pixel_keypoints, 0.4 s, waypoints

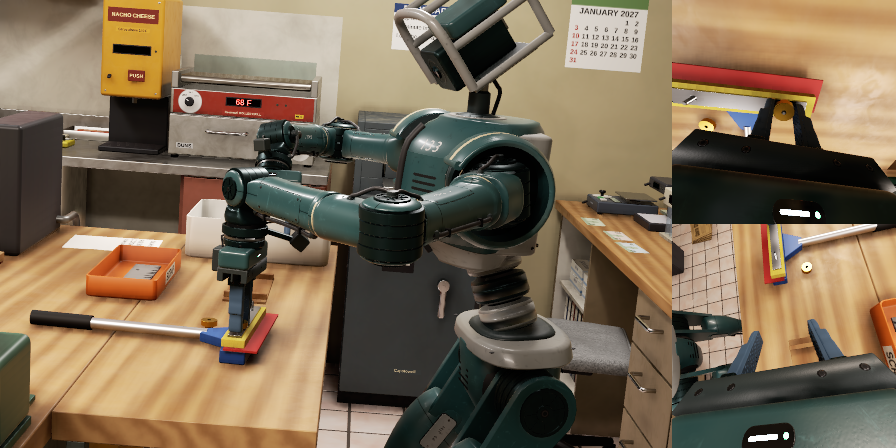R -127 11 1992, -6 86 -51, -100 -7 0, 64. L -149 149 1680, -7 98 18, -21 16 -97, 27. Base. Camera 518, 7 -98 -18

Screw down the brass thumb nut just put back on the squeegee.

R436426500 L408530500397651495410635505 B500500500
